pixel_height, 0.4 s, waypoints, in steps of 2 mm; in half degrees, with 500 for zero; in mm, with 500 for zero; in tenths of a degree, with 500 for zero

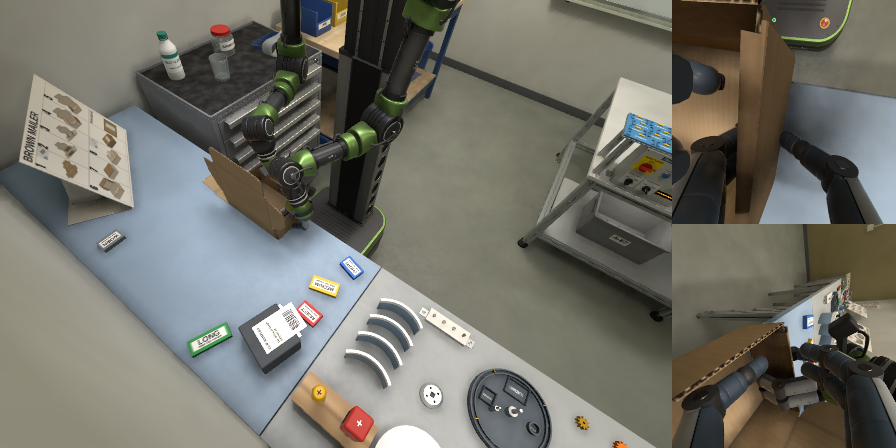R -83 777 640, 60 52 -61, 36 -86 -36, 34, tips 0 -26 145, 12 25 147, -12 25 146. L -82 843 574, -19 97 12, 81 23 -54, 6, tips 0 3 144, 12 -19 146, -12 -21 146. Base. Camera 1711, 5 82 57, 100 -7 0

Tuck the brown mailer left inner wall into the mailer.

R296201456501501499499t500501500i500499499m500499500 L293224433501500501494t500497498i500504499m500503499 B500501500
